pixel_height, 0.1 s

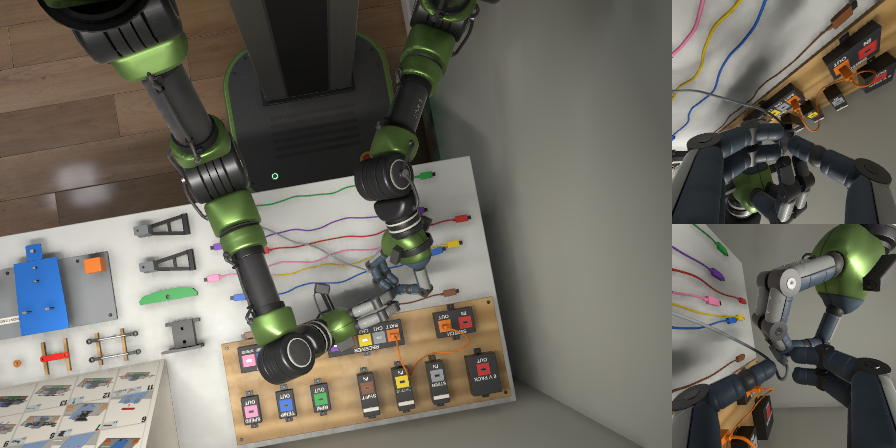R 110 1274 -34, 89 12 44, 14 -99 -2, 14, tips 0 -16 129, 12 15 131, -12 15 130. L 111 1280 -22, -13 73 -67, 80 -33 -50, 4, tips 0 12 128, 12 -9 131, -12 -9 130. Base. Camera 1401, 0 100 8, 100 0 0

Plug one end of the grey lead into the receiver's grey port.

R398293126502499500501t500500500i500500500m500501500 L393289121500500500497t500496498i500504498m500501500 B500500500
